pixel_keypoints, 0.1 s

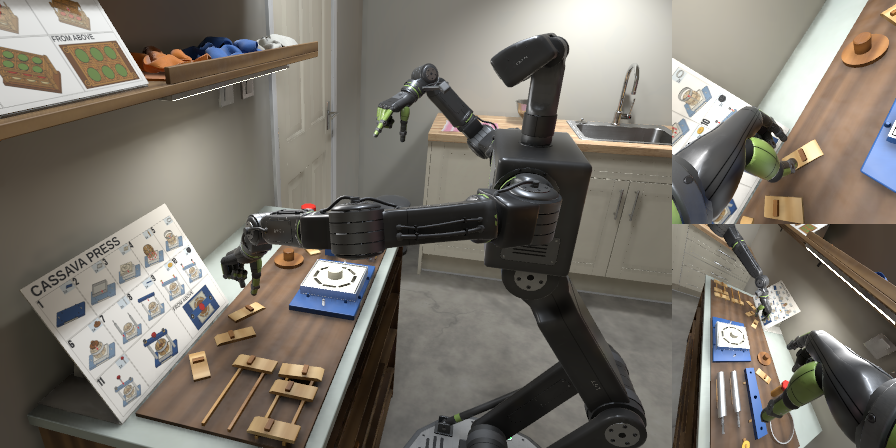R 161 -263 1435, -21 95 24, -75 0 -66, 72, tips 15 -12 123, 15 105 124, 6 44 75, -10 40 66, -22 39 60. L -216 152 1176, -1 92 40, 69 29 -66, 18, tips 15 -24 125, 15 -69 125, 6 -43 75, -10 -40 66, -21 -40 59. Base. Camera 699, 0 -91 -40

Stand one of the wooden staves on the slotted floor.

R562307500t500500500i500500500m500500500r500500500l500500500 L409531504418603502407592506t500500499i500500500m500501500r500500500l500500500 B500500500
